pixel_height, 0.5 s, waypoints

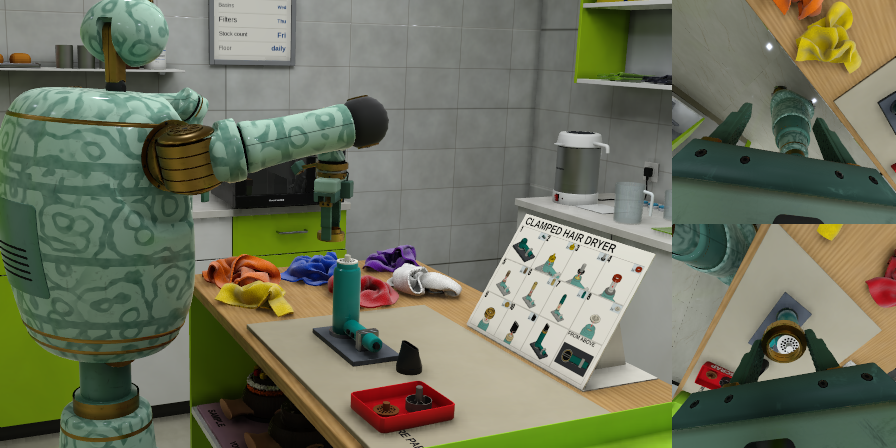R -2 395 1802, 0 100 0, 27 0 96, 57. L -343 360 2016, -1 100 -1, 85 0 -53, 86. Base. Camera 647, 1 21 98, 100 -3 0

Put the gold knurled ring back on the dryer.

R347238239500480499485 L189194287 B500500500
